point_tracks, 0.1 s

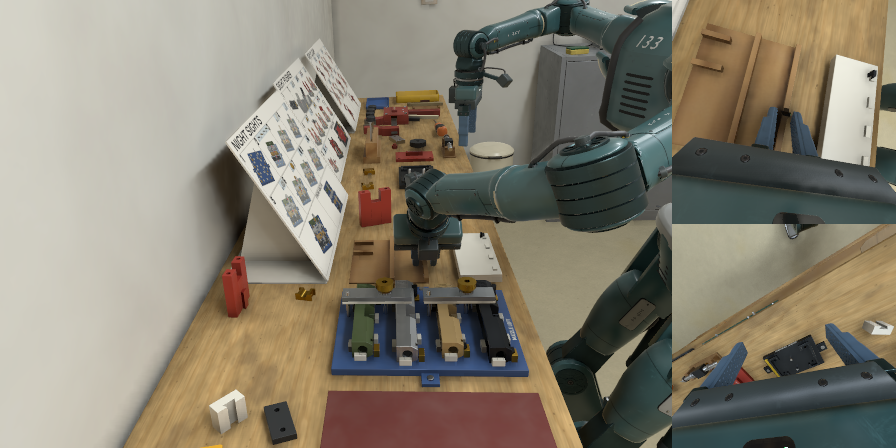R 317 -217 1397, 6 91 41, -35 40 -84, 110. L 161 63 1051, 9 52 85, 100 -2 -9, 20. Base. Camera 510, -6 -91 -41
0: (468.3, 82.9, 1.347)
1: (470.6, 126.1, 1.451)
2: (461.9, 140.7, 1.342)
10: (426.7, 223.4, 0.949)
11: (434.8, 257.3, 1.050)
12: (412.3, 257.6, 1.053)
base: (0.000, 0.000, 0.000)

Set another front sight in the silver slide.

0: (468.2, 82.9, 1.347)
1: (470.6, 126.0, 1.451)
2: (461.8, 140.6, 1.342)
10: (426.7, 223.3, 0.949)
11: (434.0, 257.1, 1.050)
12: (413.2, 257.5, 1.053)
